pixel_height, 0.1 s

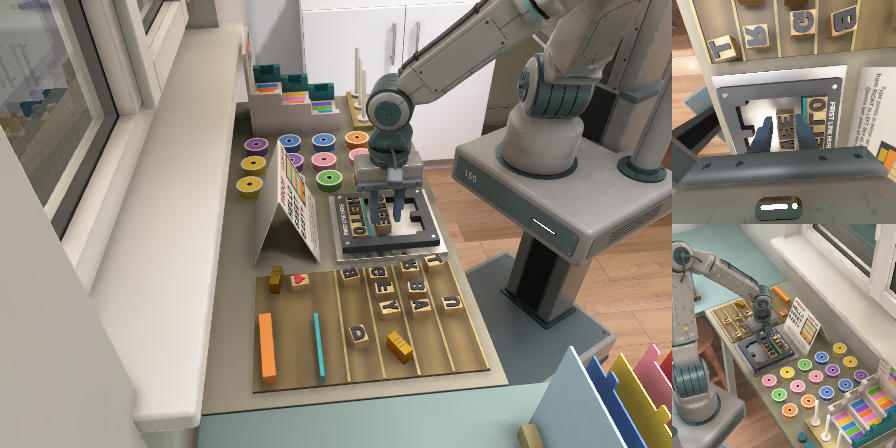R 78 588 706, 0 100 0, -99 0 -10, 31. Base. Camera 633, -1 65 76, 100 2 0

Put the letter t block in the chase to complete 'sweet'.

R398218057500495500500 B500500500
